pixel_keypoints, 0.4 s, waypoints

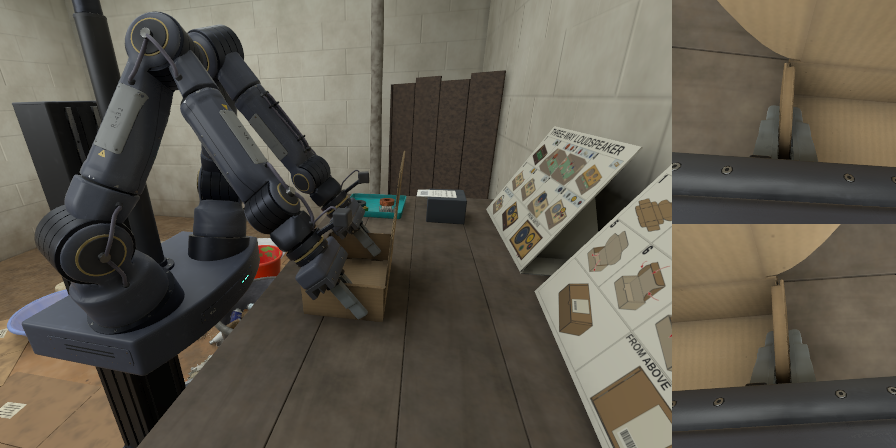R 40 142 560, 64 76 15, -22 36 -91, 9. L 90 56 757, 65 75 14, -22 36 -91, 8. Base. Camera 1219, -3 -93 -36

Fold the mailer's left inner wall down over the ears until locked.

R483545499531615492528628500 L510478499543539503543533495 B500500500
